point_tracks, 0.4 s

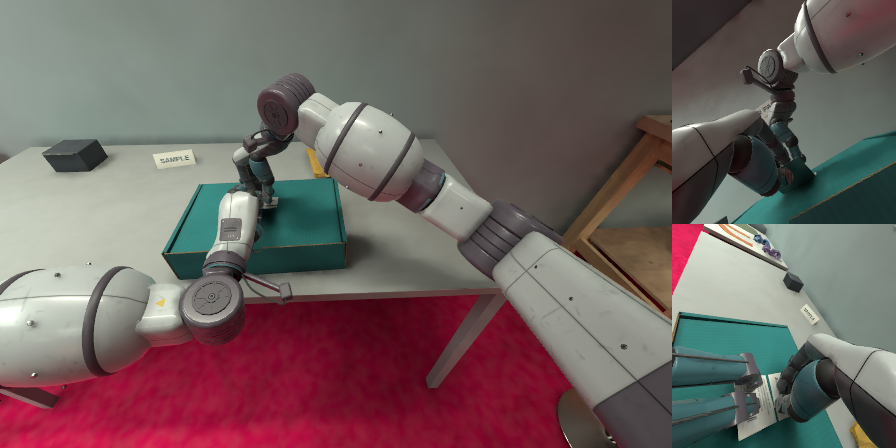R -182 -72 649, 4 77 64, -81 -35 47, 10, tips 21 43 153, 29 72 155, 5 74 154. L -176 -34 578, -7 -21 97, 5 98 21, 0, tips 21 -47 153, 29 -67 154, 5 -67 155. Base. Head -5 42. Camera 491, 0 -74 -67
0: (249.2, 147.9, 0.572)
1: (265.6, 195.8, 0.642)
2: (257.4, 192.3, 0.656)
3: (0.021, 0.043, 0.153)
4: (0.029, 0.072, 0.155)
5: (0.005, 0.074, 0.154)
10: (239.7, 217.7, 0.461)
11: (255.4, 211.8, 0.580)
12: (254.4, 202.8, 0.576)
13: (0.021, -0.047, 0.153)
14: (0.029, -0.067, 0.154)
15: (0.005, -0.067, 0.155)
base: (0.000, 0.000, 0.000)
head: (-0.089, 0.734)

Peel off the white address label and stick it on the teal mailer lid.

0: (249.6, 149.1, 0.575)
1: (266.3, 196.6, 0.645)
2: (257.9, 193.0, 0.659)
4: (0.030, 0.076, 0.155)
5: (0.006, 0.074, 0.155)
10: (236.8, 219.0, 0.446)
11: (254.1, 217.0, 0.568)
12: (252.0, 199.3, 0.559)
13: (0.021, -0.036, 0.153)
14: (0.029, -0.074, 0.155)
15: (0.005, -0.075, 0.154)
head: (-0.090, 0.732)
